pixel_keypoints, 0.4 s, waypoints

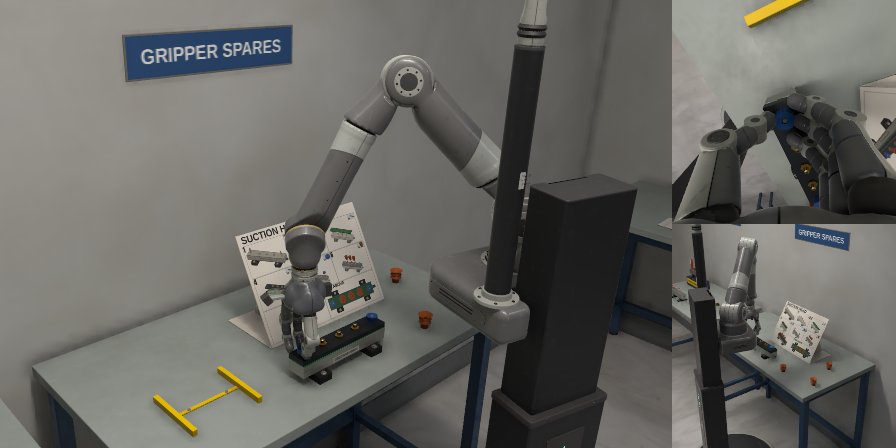R -76 283 1598, -3 93 37, -36 -35 87, 23, tips 0 -23 176, 30 13 176, 0 23 178, -30 16 176. Base. Camera 1799, 3 -93 -37

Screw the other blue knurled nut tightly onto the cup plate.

R467609501464681506469673497t500505498i500503501m500494498r500503501 B500500499
